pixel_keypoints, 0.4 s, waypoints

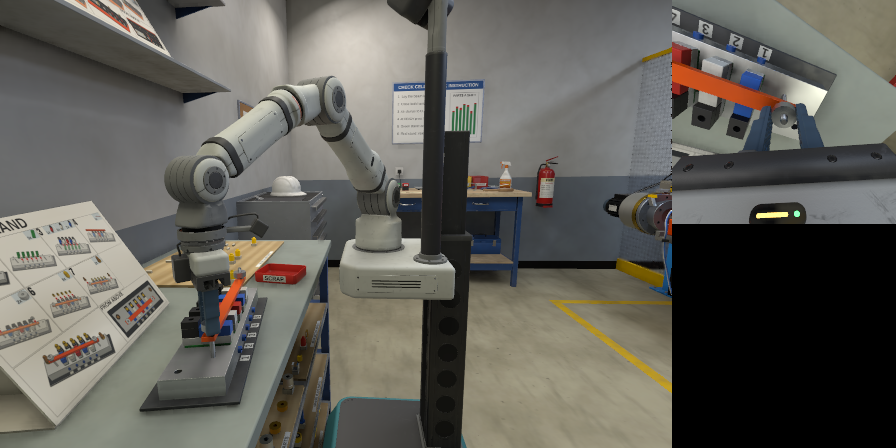R -199 155 559, 2 98 18, 52 14 -84, 26. Base. Camera 347, -2 -98 -18

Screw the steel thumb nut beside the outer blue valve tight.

R368535500381638494366652507 B500500500
